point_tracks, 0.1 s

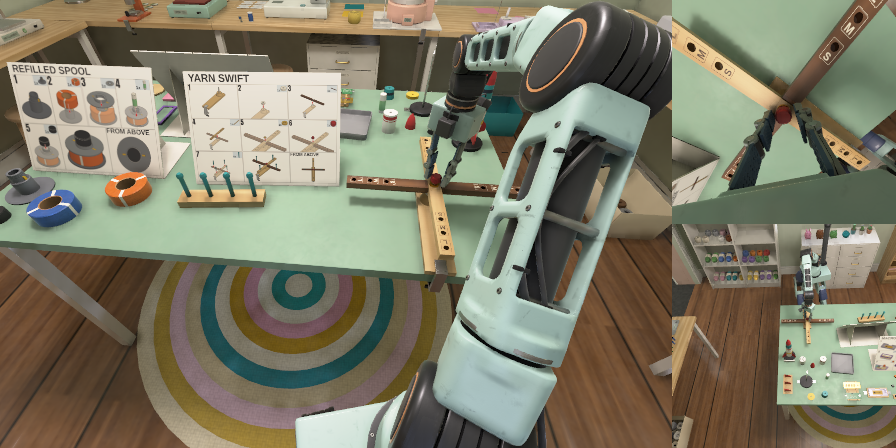R 259 -127 787, -1 68 73, 72 51 -46, 36. Base. Camera 597, 0 -68 -74
0: (450.4, 130.6, 0.699)
1: (427.6, 168.3, 0.800)
2: (446.9, 177.9, 0.774)
base: (0.000, 0.000, 0.000)

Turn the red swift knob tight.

0: (450.4, 130.5, 0.698)
1: (427.3, 168.1, 0.799)
2: (446.8, 177.7, 0.774)
